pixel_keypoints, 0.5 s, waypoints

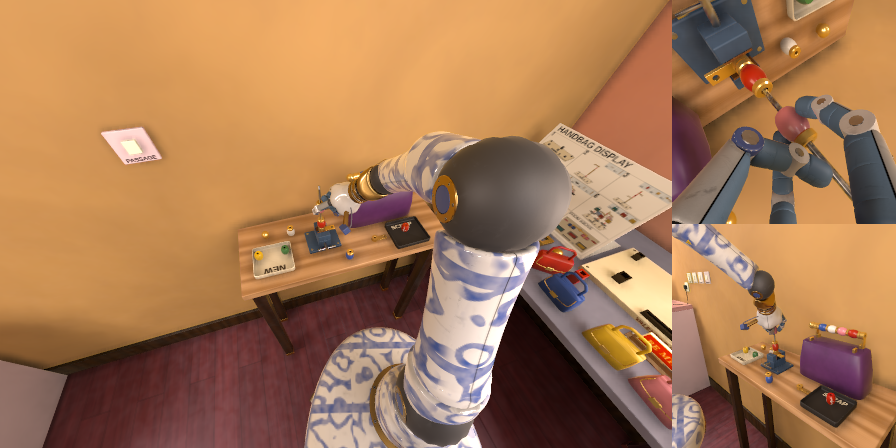R -37 -43 720, -59 23 78, -64 -71 -28, 32, tips 0 28 102, 19 9 148, -20 9 149. Camera 674, 0 -66 -76

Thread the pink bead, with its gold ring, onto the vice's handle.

R512471538491494530483481536t500500501i494499498m506499498
